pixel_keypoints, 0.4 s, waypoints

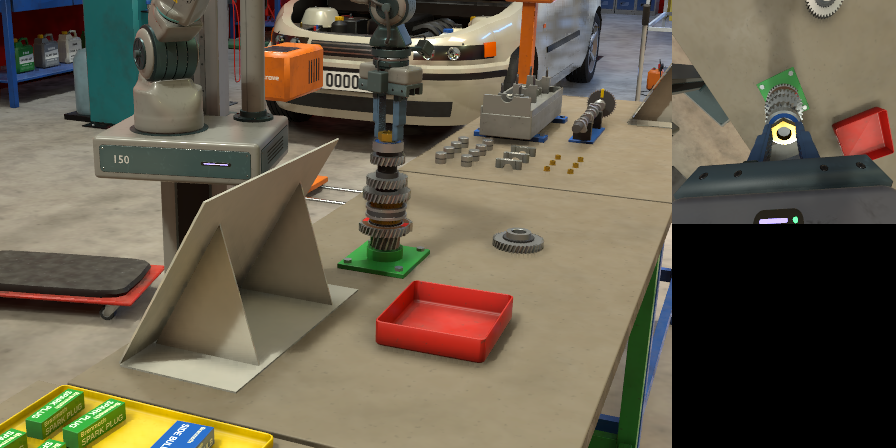R 95 -165 1751, -1 95 31, 73 22 -65, 31. Base. Camera 1420, 1 -95 -30

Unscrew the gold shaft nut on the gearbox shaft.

R552262499545362490556361510 B500500500
